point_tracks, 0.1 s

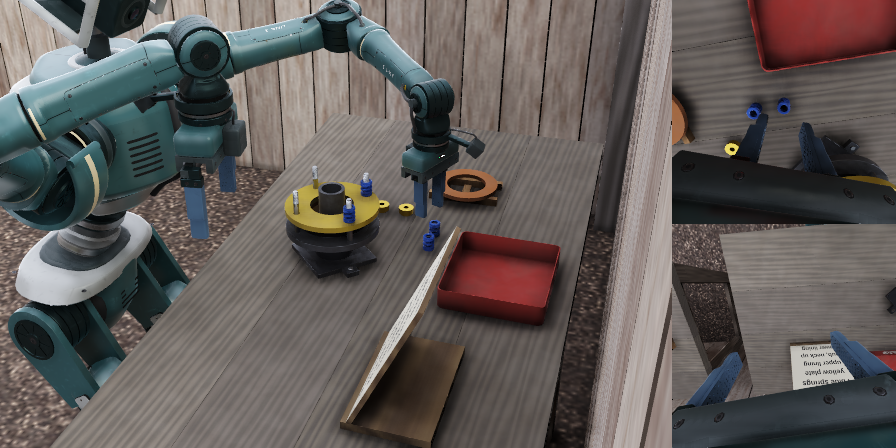R -154 -25 1125, 2 86 51, 18 -50 85, 110. L 171 -35 1622, 3 86 51, -66 40 -63, 40. Base. Camera 898, -3 -86 -51
0: (204.7, 116.4, 1.064)
1: (197.6, 229.6, 1.070)
2: (227.9, 179.9, 1.180)
10: (429.9, 144.6, 1.561)
11: (418.6, 210.3, 1.603)
12: (438.0, 197.8, 1.641)
base: (0.000, 0.000, 0.000)

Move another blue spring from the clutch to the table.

0: (204.7, 116.3, 1.064)
1: (197.7, 229.6, 1.070)
2: (227.9, 179.9, 1.180)
10: (427.7, 116.7, 1.535)
11: (416.1, 184.3, 1.577)
12: (435.9, 172.1, 1.615)
